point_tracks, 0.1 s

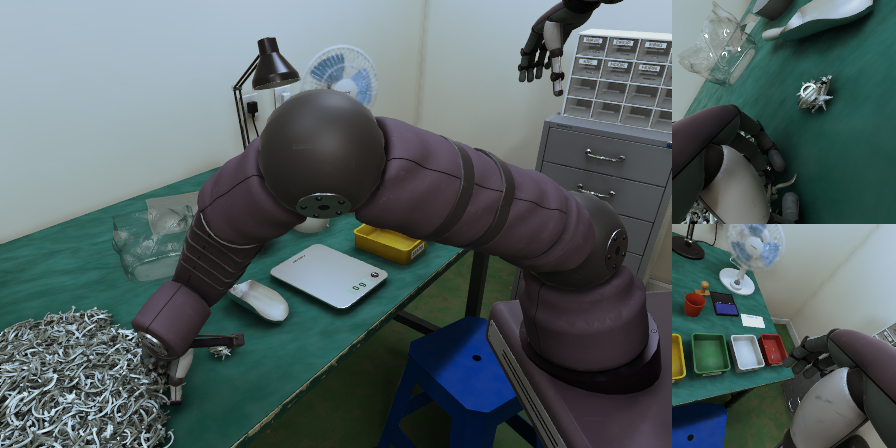R 386 -267 924, 1 89 46, -9 -46 88, 114, tips 15 -24 137, 21 109 141, 4 109 141, -13 110 136, -28 111 118. L -266 275 822, -16 90 42, 29 44 -85, 12, tips 15 -22 122, 16 -62 123, 7 -35 80, -9 -33 71, -22 -32 62. Camera 620, -1 -88 -47
0: (552.6, 12.1, 0.869)
1: (557.7, 89.2, 0.865)
2: (524.7, 74.3, 0.984)
3: (0.015, -0.024, 0.137)
4: (0.021, 0.109, 0.141)
5: (0.004, 0.109, 0.141)
6: (-0.013, 0.110, 0.136)
7: (-0.028, 0.111, 0.118)
10: (177.9, 329.3, 0.772)
11: (176.3, 394.1, 0.808)
12: (175.9, 380.3, 0.835)
13: (0.015, -0.022, 0.122)
14: (0.016, -0.062, 0.123)
15: (0.007, -0.035, 0.080)
16: (-0.009, -0.033, 0.071)
17: (-0.022, -0.032, 0.062)

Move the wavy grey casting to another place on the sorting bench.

0: (552.5, 12.1, 0.869)
1: (557.5, 89.2, 0.865)
2: (524.5, 74.3, 0.984)
10: (178.1, 329.9, 0.772)
11: (176.5, 393.3, 0.811)
12: (176.1, 382.1, 0.833)
13: (0.016, -0.027, 0.122)
14: (0.016, -0.058, 0.123)
